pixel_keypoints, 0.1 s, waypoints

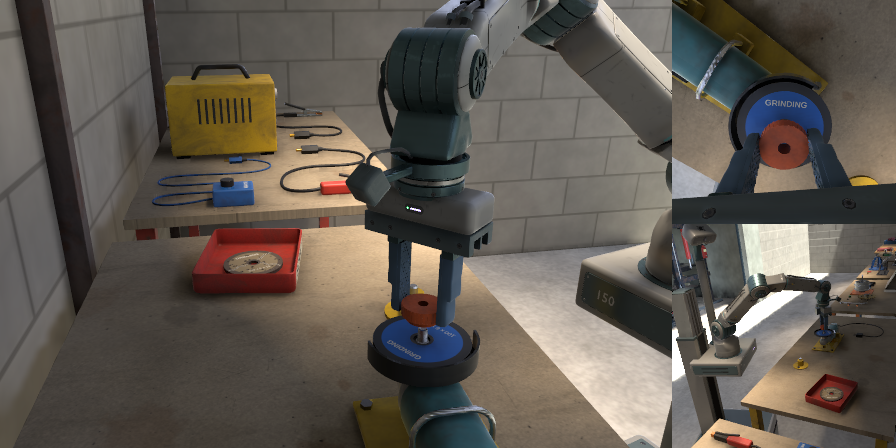R 85 79 570, 1 93 36, -78 -22 59, 40. Camera 424, -1 -93 -36

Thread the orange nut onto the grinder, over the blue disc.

R591465513608647516564622506
